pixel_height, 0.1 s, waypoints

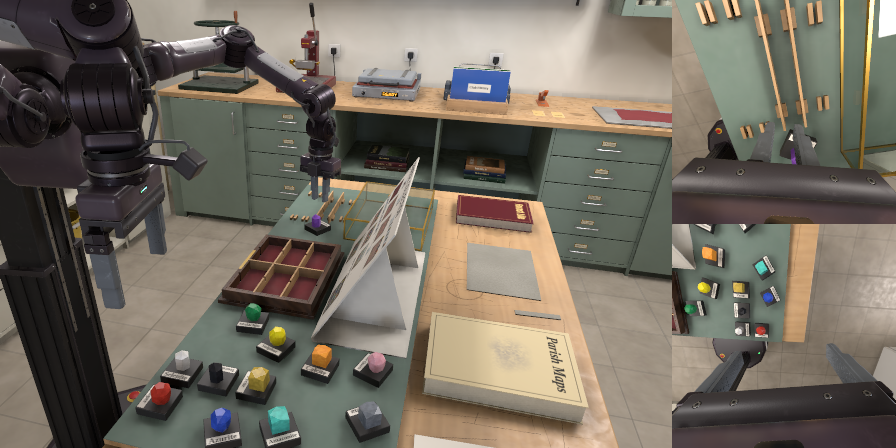R -235 328 517, 0 100 0, -9 0 -100, 110. L -34 587 1340, 0 100 0, 86 0 -50, 24. Base. Camera 673, 1 45 89, 100 -2 0

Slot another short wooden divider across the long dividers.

R136269344 L325189077500471500500 B500500500
